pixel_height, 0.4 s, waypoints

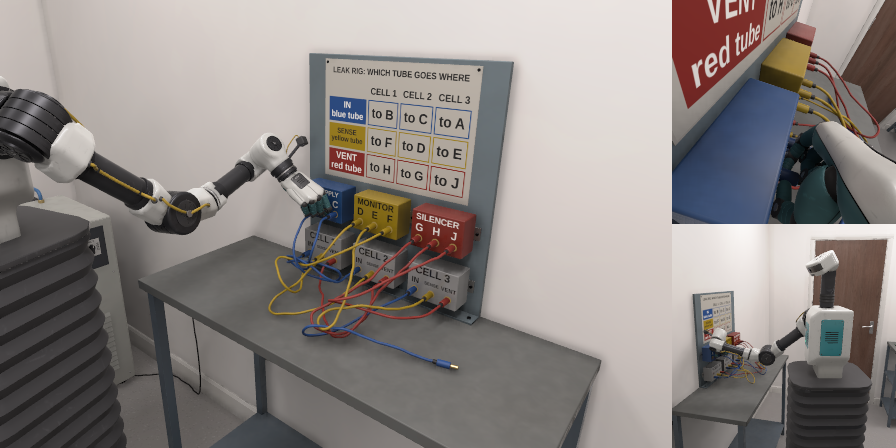R -38 457 1257, 25 93 27, 72 0 -69, 2, tips 16 35 105, 19 57 111, 6 45 63, -10 43 56, -22 42 51. Base. Camera 636, 0 36 93, 100 -1 0

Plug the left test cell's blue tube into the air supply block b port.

R319215179500499500505t500496500i500505500m500500500r500500499l500500500 B500500500
